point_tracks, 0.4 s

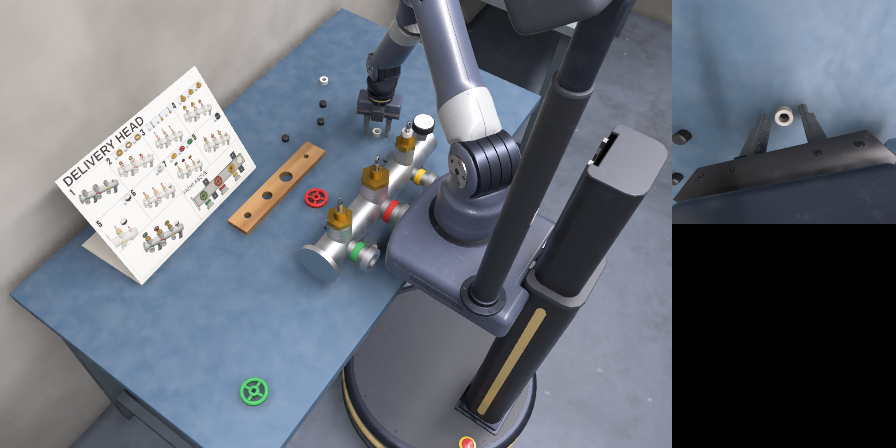R 110 -251 1675, -2 59 81, 98 16 -9, 44. Base. Camera 2026, 2 -58 -81
0: (379.3, 96.4, 1.578)
1: (364.2, 128.1, 1.678)
2: (387.6, 131.6, 1.672)
base: (0.000, 0.000, 0.000)

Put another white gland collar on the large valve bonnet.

0: (379.2, 96.3, 1.578)
1: (371.5, 129.1, 1.676)
2: (380.2, 130.4, 1.674)
